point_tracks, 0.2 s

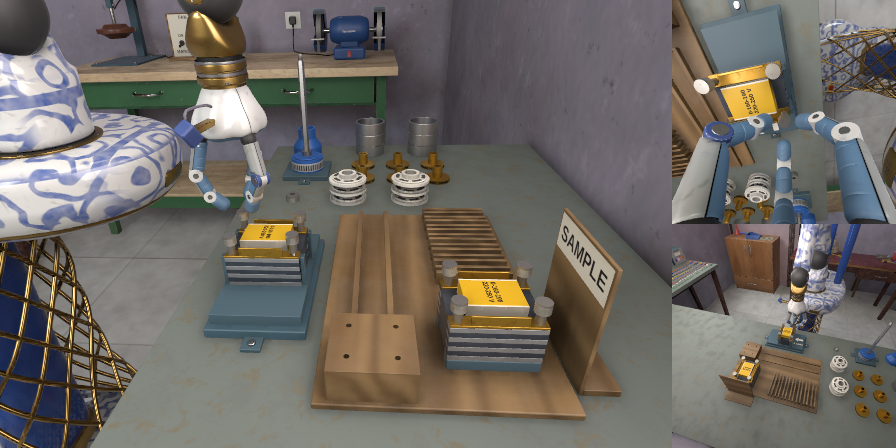R -129 -36 594, 3 88 48, -70 -32 64, 31, tips 0 -24 147, 20 12 147, -20 11 147. Base. Camera 355, -3 -88 -47
0: (226.6, 107.6, 0.536)
1: (250.8, 201.6, 0.578)
2: (230.0, 191.0, 0.610)
3: (0.000, -0.024, 0.147)
4: (0.020, 0.012, 0.147)
5: (-0.020, 0.011, 0.147)
base: (0.000, 0.000, 0.000)

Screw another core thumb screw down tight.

0: (227.1, 114.7, 0.540)
1: (249.0, 206.5, 0.585)
2: (232.3, 197.8, 0.611)
3: (0.000, -0.020, 0.146)
4: (0.016, 0.010, 0.146)
5: (-0.017, 0.009, 0.146)
